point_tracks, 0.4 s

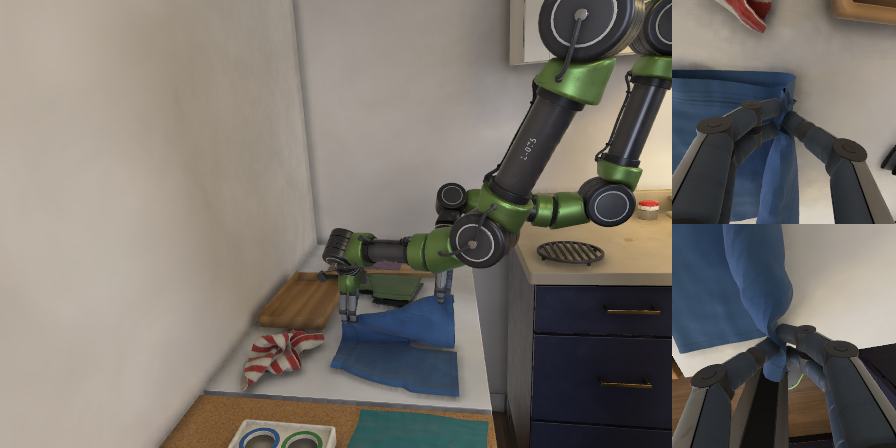R 261 178 1164, 0 96 29, 32 -28 91, 0, tips 0 -11 144, 12 1 146, -12 3 145. L 41 240 1226, 5 93 36, 26 -36 90, 0, tips 0 6 146, 12 -10 147, -12 -9 146. Base. Camera 644, -9 -96 -27
0: (443.8, 249.6, 1.129)
1: (440.0, 296.9, 1.155)
2: (441.0, 293.5, 1.173)
3: (0.000, -0.011, 0.144)
4: (0.012, 0.001, 0.146)
5: (-0.012, 0.003, 0.145)
10: (349.1, 274.1, 1.183)
11: (351.7, 313.3, 1.235)
12: (349.9, 317.4, 1.217)
13: (0.000, 0.006, 0.146)
14: (0.012, -0.010, 0.147)
15: (-0.012, -0.009, 0.146)
base: (0.000, 0.000, 0.000)

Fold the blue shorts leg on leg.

0: (444.0, 258.4, 1.100)
1: (440.1, 306.9, 1.126)
2: (440.9, 303.3, 1.144)
3: (0.000, 0.016, 0.128)
4: (0.012, -0.022, 0.132)
5: (-0.012, -0.019, 0.133)
10: (348.3, 278.0, 1.169)
11: (350.9, 317.9, 1.220)
12: (349.0, 322.0, 1.202)
13: (0.000, -0.025, 0.125)
14: (0.012, 0.015, 0.134)
15: (-0.012, 0.014, 0.134)
